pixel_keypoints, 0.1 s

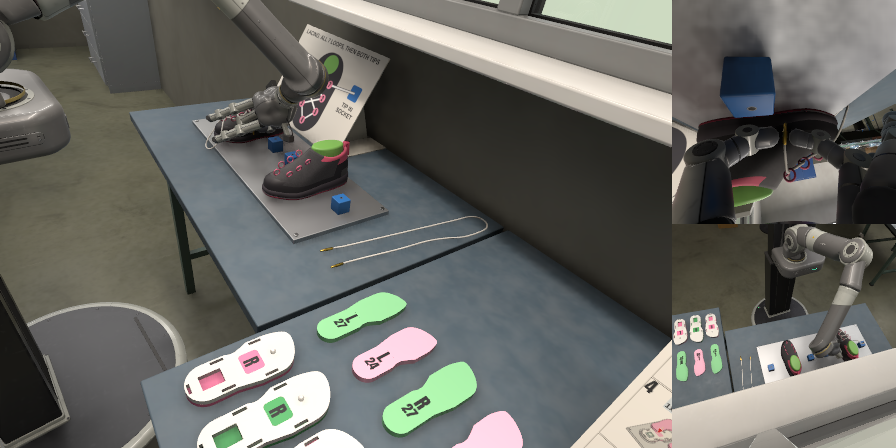R -229 -265 1164, -58 27 77, -76 16 -63, 12, tips 0 -19 158, 30 124 157, 0 17 160, -30 124 157. Base. Camera 532, 9 -81 -58

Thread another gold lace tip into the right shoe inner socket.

R438329499424358502411358497t500500500i500499500m500500500r500500500 B500500500
